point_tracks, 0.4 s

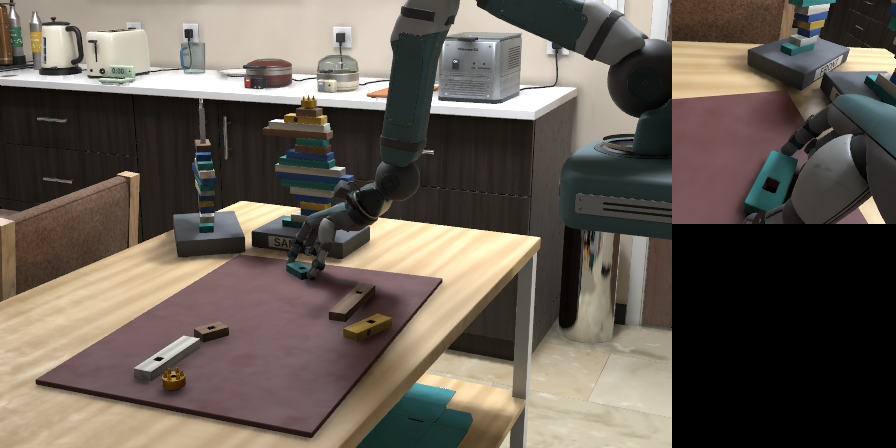R -61 74 1580, -46 88 -4, -51 -23 83, 42, tips 15 7 125, 14 85 125, 6 44 69. Base. Camera 526, -1 -96 -27
0: (332.3, 204.9, 1.584)
1: (309.2, 269.6, 1.554)
2: (292.7, 260.2, 1.606)
3: (0.015, 0.007, 0.125)
4: (0.014, 0.085, 0.125)
5: (0.006, 0.044, 0.069)
base: (0.000, 0.000, 0.000)

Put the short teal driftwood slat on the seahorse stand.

0: (332.2, 202.3, 1.583)
1: (309.6, 267.2, 1.551)
2: (292.2, 257.4, 1.605)
3: (0.015, 0.005, 0.125)
4: (0.015, 0.088, 0.125)
5: (0.006, 0.044, 0.073)
